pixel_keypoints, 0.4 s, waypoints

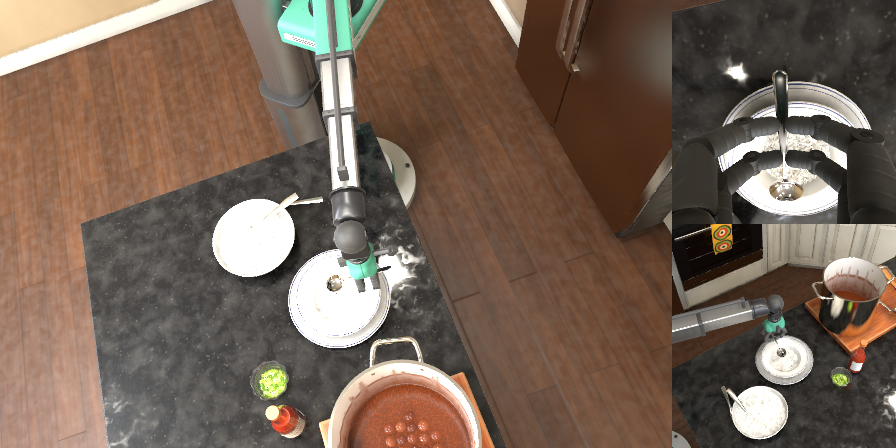R 81 128 1515, 20 40 89, 16 89 -44, 4, tips 18 -11 130, 18 9 130, -18 8 131, -18 -9 131. Camera 1526, -15 -42 -90

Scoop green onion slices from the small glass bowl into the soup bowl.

R520552498533574495531583497t500502499i500496498m500496497r500505497
